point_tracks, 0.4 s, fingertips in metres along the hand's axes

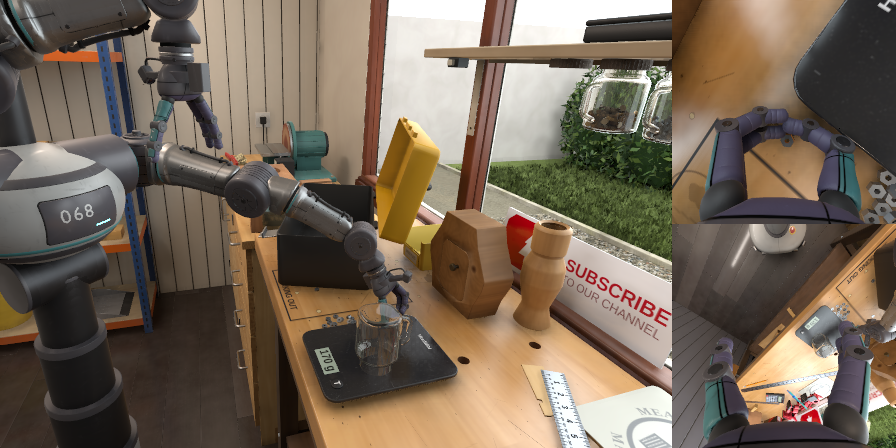R -186 -96 511, -3 93 37, 46 -31 83, 83, tips 0 -50 96, 8 49 97, -8 49 97. L 126 179 806, 46 86 22, -61 48 -63, 0, tips 0 5 84, 8 -3 85, -8 -3 85. Camera 462, 3 -93 -37
0: (174.3, 40.6, 0.467)
1: (150.8, 153.3, 0.468)
2: (214.5, 140.0, 0.554)
3 thumb: (0.000, -0.050, 0.096)
4 index: (0.008, 0.049, 0.097)
5 middle: (-0.008, 0.049, 0.097)
10: (372.1, 262.7, 0.780)
11: (396.4, 317.4, 0.799)
12: (401.6, 311.0, 0.812)
13 thumb: (0.000, 0.005, 0.084)
14 index: (0.008, -0.003, 0.085)
15 middle: (-0.008, -0.003, 0.085)

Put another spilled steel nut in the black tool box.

10: (368.8, 261.3, 0.782)
11: (388.5, 317.0, 0.805)
12: (394.0, 310.9, 0.817)
13 thumb: (0.000, 0.004, 0.083)
14 index: (0.008, -0.001, 0.084)
15 middle: (-0.008, -0.001, 0.084)
